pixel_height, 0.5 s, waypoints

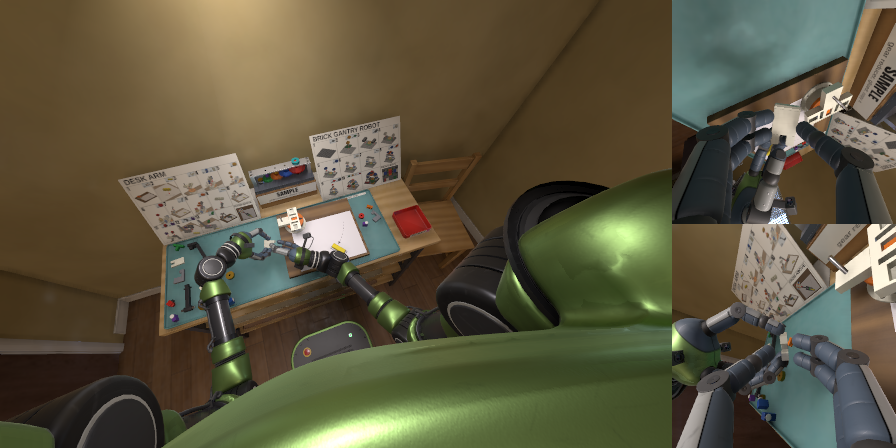R -220 762 345, -86 24 44, 43 80 41, 19, tips 0 -18 145, 12 17 146, -12 17 146. L -258 764 351, 43 81 40, -2 -44 90, 25, tips 0 22 146, 12 -19 146, -12 -20 146. Base. Camera 891, 0 87 50, 100 0 0

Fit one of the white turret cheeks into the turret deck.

R271243121500500500501t500499500i500500501m500500501 L266243127500500500496t500497499i500501500m500502500 B500500500
